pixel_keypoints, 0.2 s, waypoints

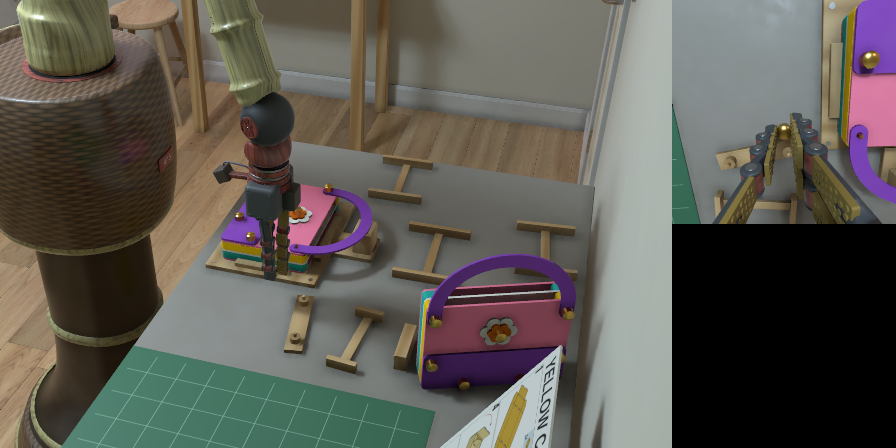R -107 70 1459, -1 82 57, 29 -54 79, 15. Base. Camera 973, 0 -82 -57

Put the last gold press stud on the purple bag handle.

R448441522447533526452523518 B500499500
